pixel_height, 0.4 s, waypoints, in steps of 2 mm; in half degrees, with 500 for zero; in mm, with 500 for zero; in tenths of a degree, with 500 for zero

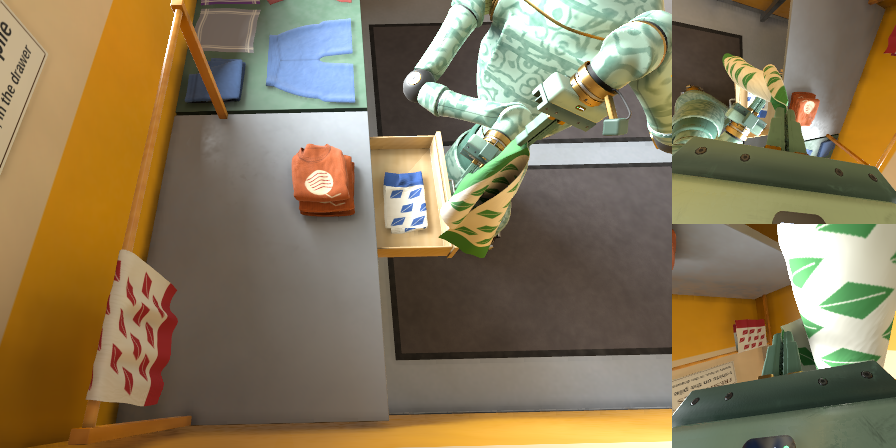R 303 831 476, -62 34 -71, 77 11 -63, 2. L 348 588 438, -40 91 -9, -91 -39 9, 2. Base. Camera 1896, -1 91 41, 100 1 0

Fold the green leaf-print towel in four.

R464177543516489507498 L537139656497509496501 B500500500
